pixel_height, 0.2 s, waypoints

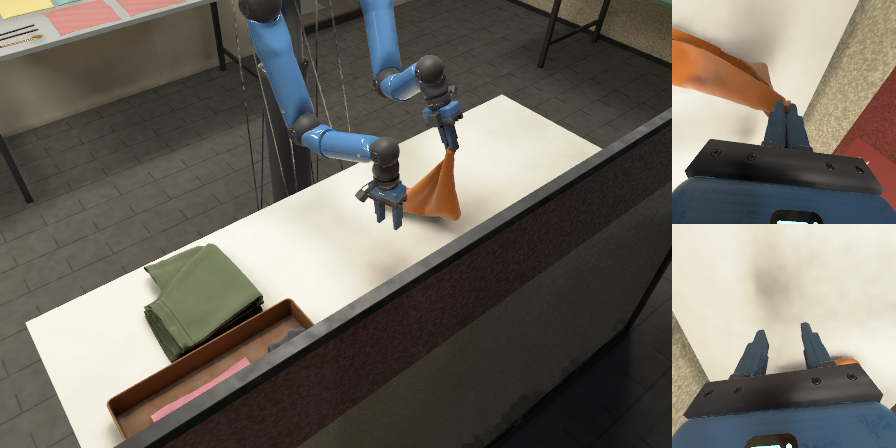R 145 1093 1155, 11 99 -9, -75 14 65, 47. L 321 952 1307, 34 89 -31, 65 -46 -60, 6. Base. Camera 1246, 0 69 72, 100 0 0

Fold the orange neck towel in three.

R388219153 L451145294500500500501 B500500500
